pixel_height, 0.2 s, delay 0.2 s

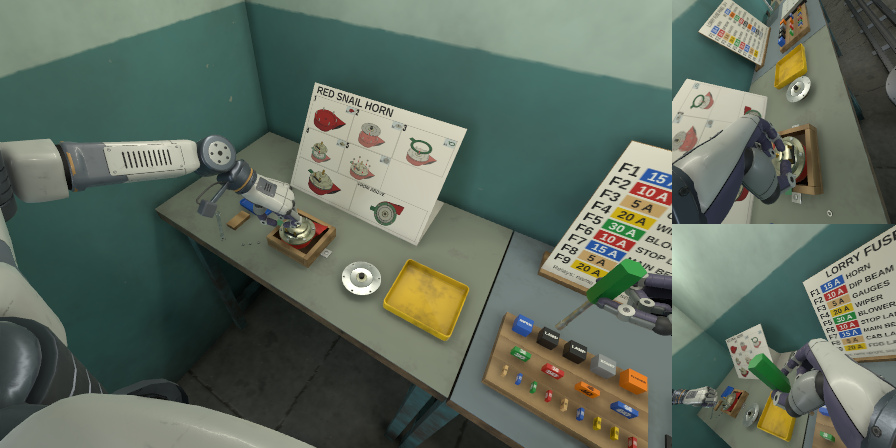R 374 384 219, -83 31 46, 48 0 88, 11, tips 15 28 124, 15 64 125, 7 45 63, -10 43 56, -22 42 51. L -127 549 490, 2 99 15, -99 0 13, 5, tips 17 -32 107, 18 -61 107, 6 -43 74, -10 -40 65, -21 -39 60. Base. Head 24 48. Camera 645, 0 74 67, 100 0 0

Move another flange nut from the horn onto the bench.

R609292261500500500489t501512497i502488497m500500500r500500500l500500500 L287233072507537498501t500500500i500500500m500500500l500500499 B500500500 E499500
